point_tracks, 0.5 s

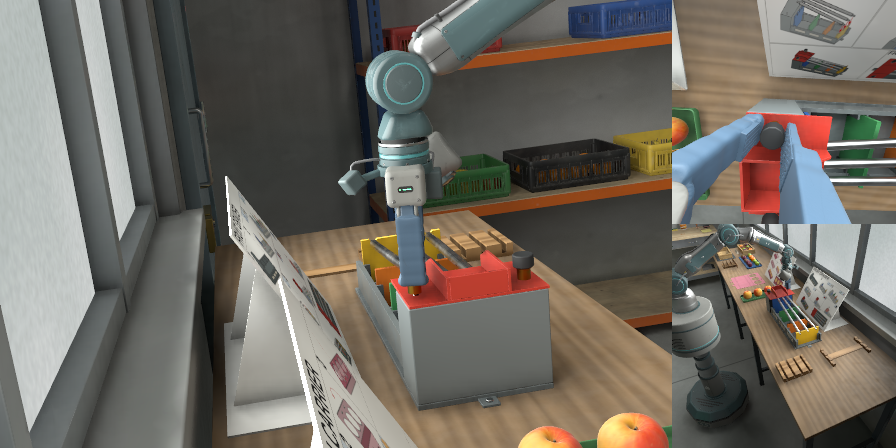R 102 63 1069, 10 96 25, 10 -26 96, 26. Base. Camera 1343, -11 -96 -24
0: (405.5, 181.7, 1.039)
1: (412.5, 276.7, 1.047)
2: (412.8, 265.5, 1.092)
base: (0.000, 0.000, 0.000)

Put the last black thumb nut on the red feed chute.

0: (412.2, 182.0, 1.037)
1: (414.8, 273.9, 1.059)
2: (423.8, 269.4, 1.073)
